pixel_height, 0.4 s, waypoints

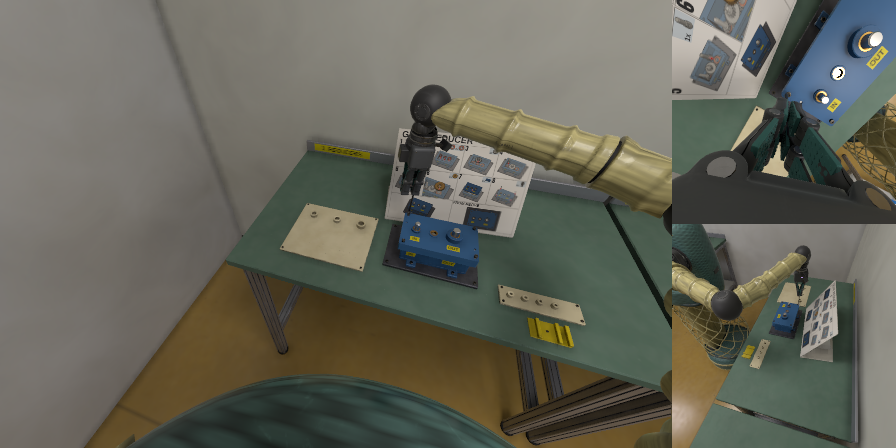R 211 483 612, 0 100 0, -4 0 -100, 4. Base. Camera 668, 0 72 70, 100 0 0

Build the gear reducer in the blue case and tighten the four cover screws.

R410187185500406500496 B500500500
